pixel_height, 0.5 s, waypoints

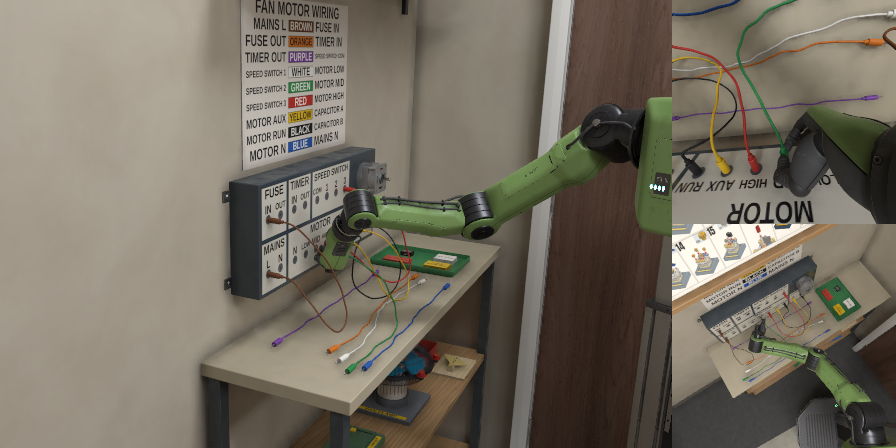R -16 489 1601, -40 19 90, -10 96 -25, 1, tips 18 35 106, 19 58 107, 7 45 64, -10 42 57. Base. Camera 647, 1 25 97, 100 -2 0

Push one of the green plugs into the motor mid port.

R323249159500500500499t500506498i501494497m500500499r500500499 B500500500
